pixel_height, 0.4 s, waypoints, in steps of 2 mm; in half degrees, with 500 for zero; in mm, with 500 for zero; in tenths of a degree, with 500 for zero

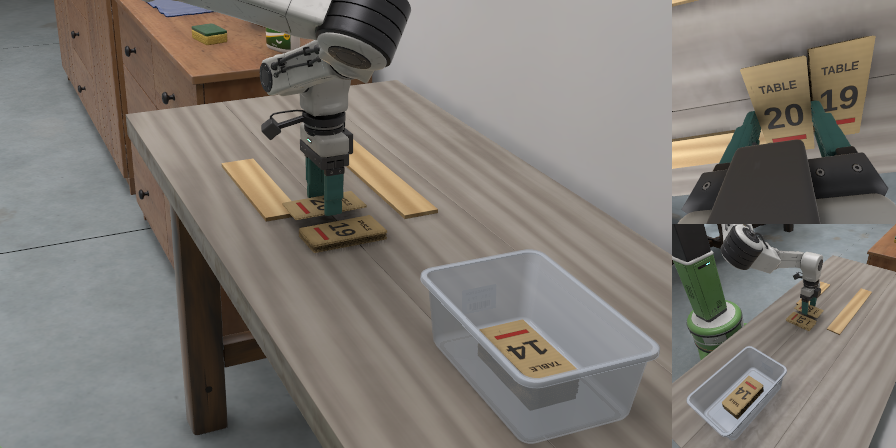R -18 659 1447, 0 100 0, 40 0 -92, 65. Base. Camera 1498, 0 44 90, 100 0 0

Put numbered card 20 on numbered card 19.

R327201420500500500497 B500500500
